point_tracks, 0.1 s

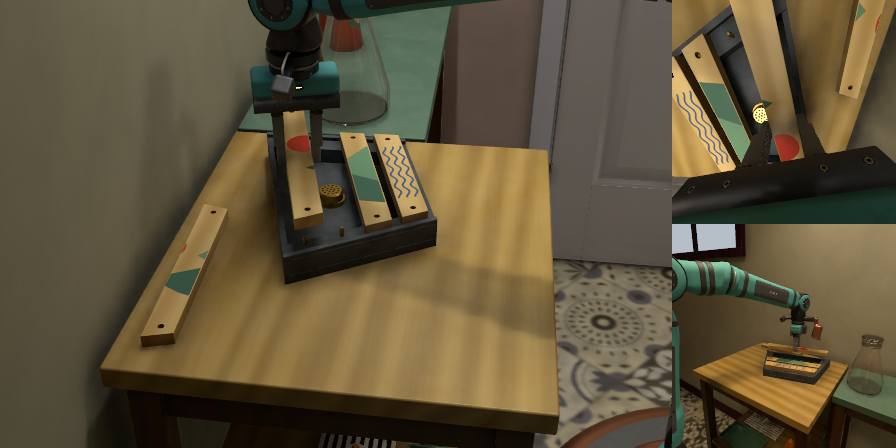R -50 -95 1242, 3 84 54, -99 8 -8, 35. Camera 679, -2 -84 -54
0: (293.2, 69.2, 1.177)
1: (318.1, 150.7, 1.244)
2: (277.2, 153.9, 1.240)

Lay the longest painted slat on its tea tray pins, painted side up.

0: (289.5, 79.7, 1.185)
1: (301.3, 161.3, 1.250)
2: (286.2, 162.4, 1.248)
